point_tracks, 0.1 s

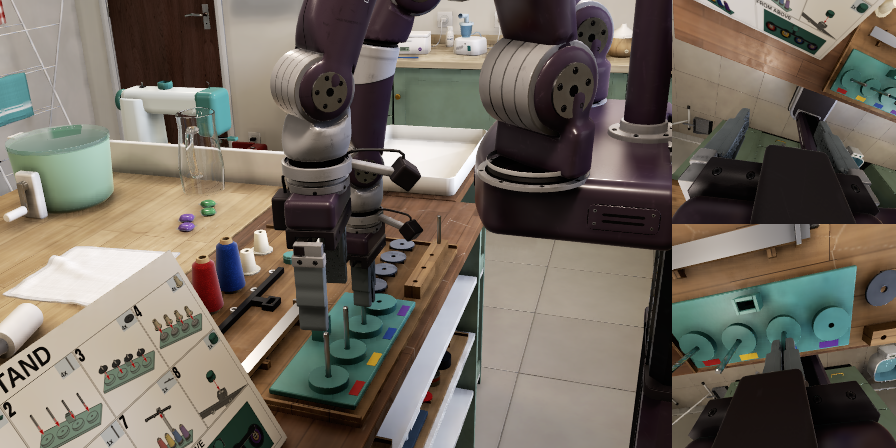R 46 117 1205, 5 93 37, 36 -37 86, 7. L -12 74 792, 5 92 38, 19 -39 90, 94. Base. Camera 650, -4 -93 -38
0: (360.5, 227.0, 1.160)
1: (360.7, 299.0, 1.194)
2: (366.1, 291.6, 1.217)
10: (317.3, 187.0, 0.746)
11: (333.9, 269.2, 0.843)
12: (312.0, 319.6, 0.741)
base: (0.000, 0.000, 0.000)

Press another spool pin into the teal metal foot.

0: (360.6, 225.6, 1.160)
1: (359.4, 299.8, 1.187)
2: (367.8, 288.2, 1.223)
10: (317.3, 187.1, 0.746)
11: (334.0, 269.2, 0.844)
12: (312.0, 319.7, 0.741)
base: (0.000, 0.000, -0.001)
